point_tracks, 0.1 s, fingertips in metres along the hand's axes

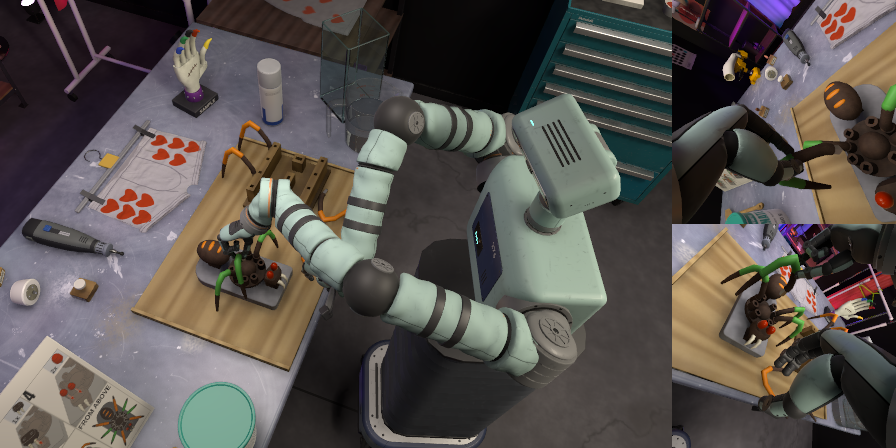R -32 125 1125, 12 46 88, -73 -56 39, 35, tips 13 15 105, 20 63 105, 5 63 106. L -213 66 1132, 1 70 71, 100 -2 0, 2, tips 13 -29 104, 13 -49 105, 5 -37 54. Base. Camera 2173, 5 -55 -83
0: (311.5, 258.3, 1.020)
1: (329.4, 288.3, 1.115)
2: (311.1, 273.0, 1.136)
3 thumb: (0.013, 0.015, 0.105)
4 index: (0.020, 0.063, 0.105)
5 middle: (0.005, 0.063, 0.106)
10: (228.8, 214.4, 1.047)
11: (242.5, 253.3, 1.132)
12: (232.4, 253.5, 1.132)
13 thumb: (0.013, -0.029, 0.104)
14 index: (0.013, -0.049, 0.105)
15 middle: (0.005, -0.037, 0.054)
base: (0.000, 0.000, 0.000)

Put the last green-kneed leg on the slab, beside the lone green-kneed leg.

0: (311.5, 258.3, 1.020)
1: (329.4, 288.3, 1.115)
2: (311.1, 272.9, 1.136)
10: (230.3, 216.6, 1.054)
11: (242.2, 256.1, 1.138)
12: (233.1, 256.1, 1.138)
13 thumb: (0.014, -0.036, 0.102)
14 index: (0.014, -0.043, 0.103)
